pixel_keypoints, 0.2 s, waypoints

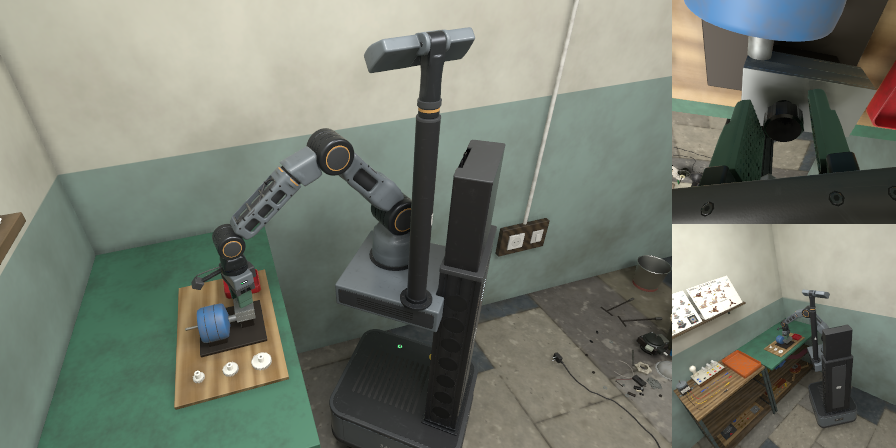R -259 200 1177, 5 83 56, -60 -42 68, 36. Base. Camera 931, -6 -82 -56

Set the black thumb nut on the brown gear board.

R398557500407610511404604490 B500500500
